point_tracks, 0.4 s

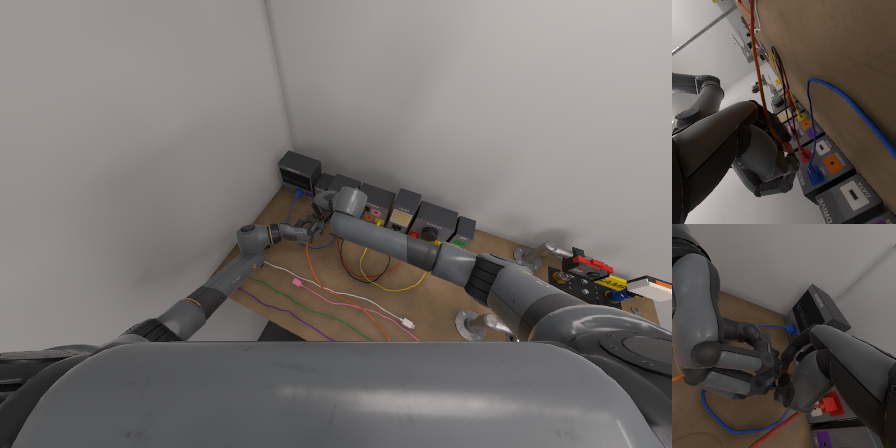R -46 -27 783, -6 50 86, -57 -73 38, 0, tips 18 34 107, 25 54 109, 6 45 63, -14 42 57. L -65 -14 765, 56 -61 55, -82 -49 29, 16, tips 20 -26 124, 25 -68 125, 6 -49 119, -12 -33 68. Base. Head 0 58. Camera 1547, 0 -53 -85
0: (322.2, 194.4, 0.679)
1: (323.4, 217.4, 0.779)
2: (320.3, 213.3, 0.787)
3: (0.018, 0.034, 0.107)
4: (0.025, 0.054, 0.109)
5: (0.006, 0.045, 0.063)
6: (-0.014, 0.042, 0.057)
10: (292.7, 242.2, 0.699)
11: (311.9, 216.4, 0.770)
12: (320.3, 221.5, 0.760)
13: (0.020, -0.026, 0.124)
14: (0.025, -0.068, 0.125)
15: (0.006, -0.049, 0.119)
16: (-0.012, -0.033, 0.068)
base: (0.000, 0.000, 0.000)
head: (-0.001, 1.014)

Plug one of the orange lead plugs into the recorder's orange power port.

3: (0.021, 0.045, 0.102)
4: (0.024, 0.042, 0.101)
6: (-0.013, 0.043, 0.057)
10: (293.3, 242.9, 0.699)
11: (312.7, 217.2, 0.770)
12: (320.6, 222.1, 0.760)
13: (0.020, -0.029, 0.124)
14: (0.026, -0.068, 0.125)
16: (-0.013, -0.033, 0.068)
